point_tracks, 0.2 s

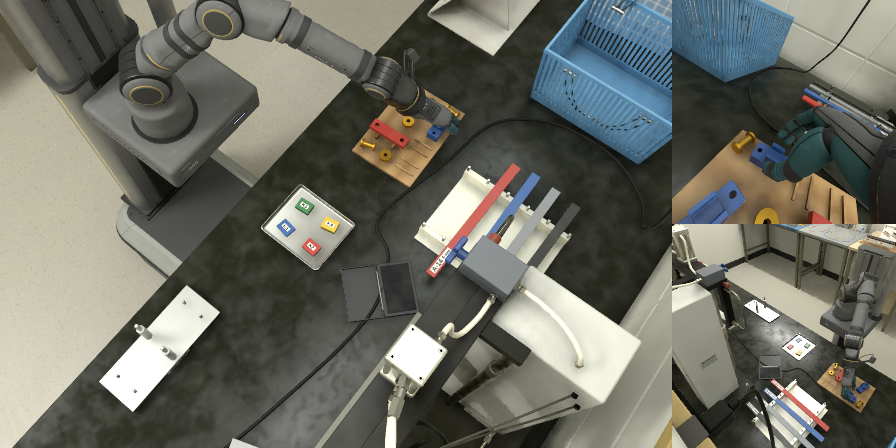R 222 -221 1393, 22 4 97, 82 53 -21, 38, tips 13 14 104, 18 64 105, 3 64 105. Base. Camera 1222, 0 -37 -93
0: (436.0, 106.7, 1.277)
1: (428.3, 112.1, 1.400)
2: (451.8, 125.7, 1.387)
3: (0.013, 0.014, 0.104)
4: (0.018, 0.064, 0.105)
5: (0.003, 0.064, 0.105)
base: (0.000, 0.000, 0.000)

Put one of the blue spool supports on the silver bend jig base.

0: (435.1, 109.8, 1.288)
1: (427.6, 114.9, 1.411)
2: (450.9, 128.4, 1.398)
4: (0.018, 0.065, 0.105)
5: (0.003, 0.065, 0.105)
